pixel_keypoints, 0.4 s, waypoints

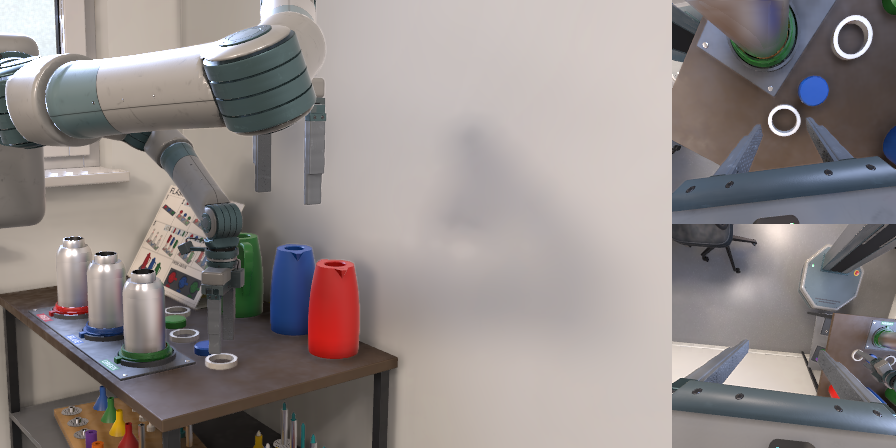R -74 -51 1223, -2 98 18, -58 -16 80, 128. L -242 248 1739, -2 98 19, 17 -18 97, 81. Base. Camera 626, 2 -98 -19

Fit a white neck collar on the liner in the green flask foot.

R451327500 L385617504393685504377710504 B500500500
